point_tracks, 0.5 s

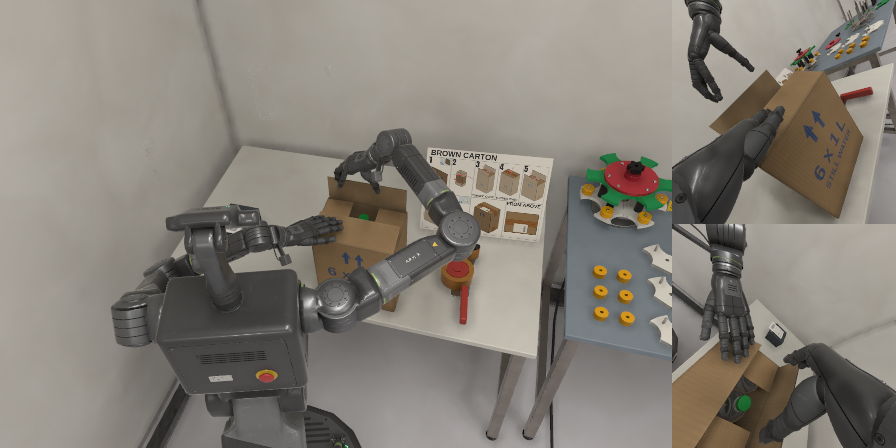R 64 -109 1572, 9 57 82, -95 -20 25, 96, tips 15 -12 123, 21 102 125, 4 107 125, -12 107 121, -28 105 102. L -58 77 1607, 32 51 80, -78 62 -9, 30, tips 56 -104 74, 27 -143 97, 4 -154 102, -18 -145 97, -40 -123 85. Base. Camera 2228, -7 -68 -73
0: (354.4, 158.1, 1.474)
1: (376.3, 189.4, 1.558)
2: (338.1, 182.0, 1.587)
3: (0.015, -0.012, 0.123)
4: (0.021, 0.102, 0.125)
5: (0.004, 0.107, 0.125)
6: (-0.012, 0.107, 0.121)
7: (-0.028, 0.105, 0.102)
10: (300.4, 228.6, 1.511)
11: (308.9, 254.1, 1.604)
12: (322.0, 243.7, 1.609)
13: (0.056, -0.104, 0.074)
14: (0.027, -0.143, 0.097)
15: (0.004, -0.154, 0.102)
16: (-0.018, -0.145, 0.097)
17: (-0.040, -0.123, 0.085)
base: (0.000, 0.000, 0.000)

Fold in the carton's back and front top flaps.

0: (363.8, 145.9, 1.505)
1: (382.1, 182.3, 1.578)
2: (349.0, 167.6, 1.623)
4: (0.021, 0.106, 0.124)
7: (-0.028, 0.104, 0.102)
10: (300.8, 228.7, 1.512)
11: (308.9, 254.6, 1.605)
12: (321.5, 244.6, 1.610)
13: (0.055, -0.104, 0.074)
15: (0.001, -0.150, 0.105)
16: (-0.016, -0.140, 0.103)
